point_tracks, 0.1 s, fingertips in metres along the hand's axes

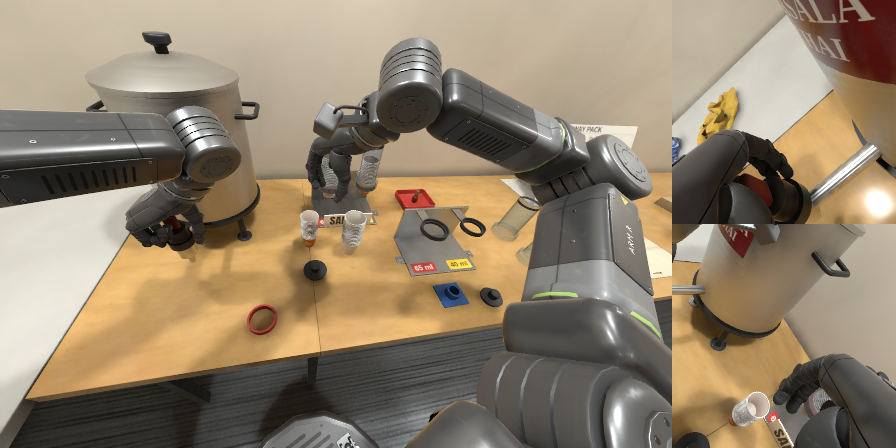R -15 -68 433, -9 71 70, -65 -58 50, 41, tips 15 19 124, 24 75 125, 6 75 126, -10 40 66, -21 39 60. L -292 26 422, -9 71 70, 99 2 11, 48, tips 15 -15 125, 23 -78 125, 6 -79 126, -10 -40 66, -21 -39 59. Head -32 36. Camera 499, 9 -71 -70
0: (332.5, 124.8, 0.349)
1: (337.5, 196.2, 0.417)
2: (317.5, 180.4, 0.448)
3 thumb: (0.015, 0.019, 0.124)
4 index: (0.024, 0.075, 0.125)
5 middle: (0.006, 0.075, 0.126)
6 ring: (-0.010, 0.040, 0.066)
7 little: (-0.021, 0.039, 0.060)
10: (149.0, 183.8, 0.338)
11: (199.0, 237.3, 0.426)
12: (160.3, 236.7, 0.418)
13 thumb: (0.015, -0.015, 0.125)
14 index: (0.023, -0.078, 0.125)
15 middle: (0.006, -0.079, 0.126)
16 ring: (-0.010, -0.040, 0.066)
17 little: (-0.021, -0.039, 0.059)
head: (-0.550, 0.622)

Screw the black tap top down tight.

0: (332.3, 124.7, 0.348)
1: (337.3, 196.2, 0.417)
2: (317.4, 180.3, 0.447)
5 middle: (0.006, 0.075, 0.125)
6 ring: (-0.010, 0.040, 0.065)
7 little: (-0.022, 0.039, 0.059)
10: (148.9, 184.1, 0.338)
11: (199.2, 237.4, 0.425)
12: (160.3, 237.1, 0.417)
